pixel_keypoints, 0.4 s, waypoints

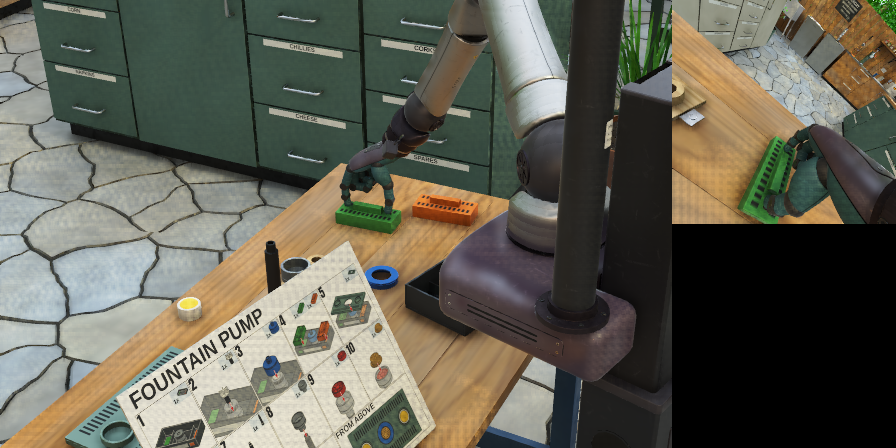R 61 -39 2001, 4 86 50, -90 -18 39, 47, tips 15 5 125, 15 89 126, 6 44 75, -10 40 66, -22 39 60. Base. Camera 1017, -4 -86 -50

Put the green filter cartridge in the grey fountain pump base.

R529386501545474501517465500t500505500i500496500m500500500r500500500l500500501
